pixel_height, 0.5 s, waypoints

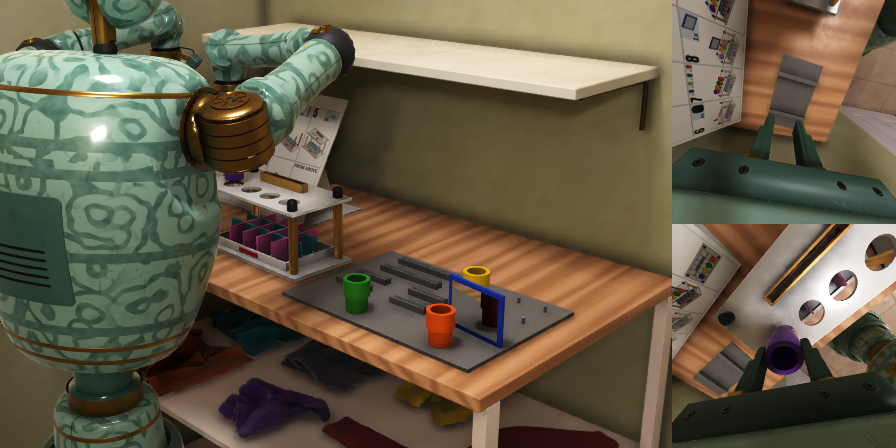R -213 489 1837, 0 100 0, 22 0 -97, 46. L -377 458 2059, 0 100 -1, -73 -1 -68, 27. Base. Camera 685, 0 33 94, 100 1 0

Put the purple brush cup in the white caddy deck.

R232160186500500501490 L169117227 B500500500
